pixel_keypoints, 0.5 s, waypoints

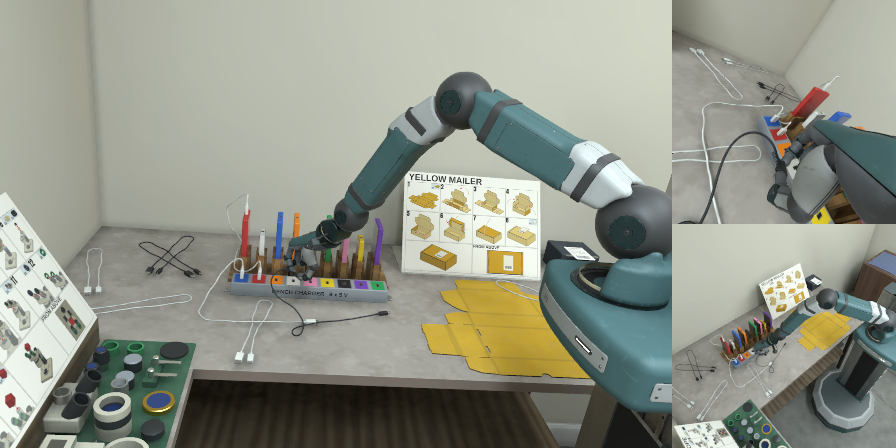R -93 128 1339, -20 92 33, -64 -38 67, 4, tips 18 33 107, 19 59 109, 7 45 63. Base. Camera 707, 10 -93 -37

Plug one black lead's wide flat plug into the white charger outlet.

R466519524451587521448581518t503526481i505474479m500500500 B500500500
